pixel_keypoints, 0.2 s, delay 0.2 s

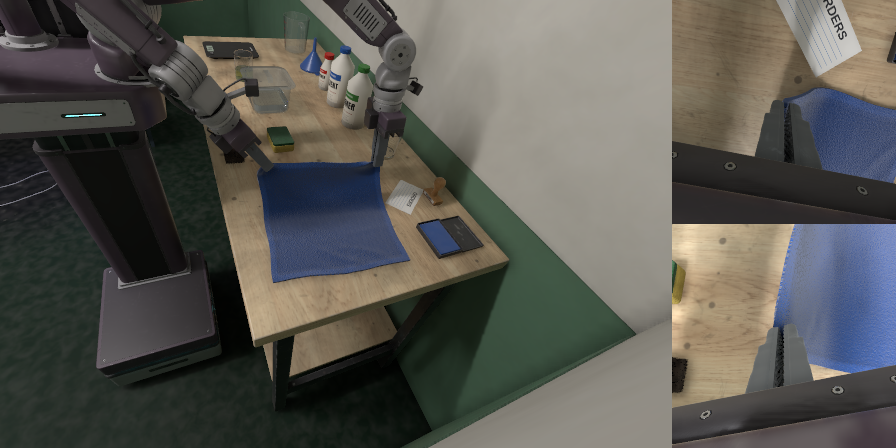R -163 -140 718, 32 39 86, 61 62 -50, 4. L 106 -165 803, -5 69 72, 32 69 -65, 4. Camera 574, 15 -67 -73

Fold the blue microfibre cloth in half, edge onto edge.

R406369429434429427438441414 L562360416556430429553425424
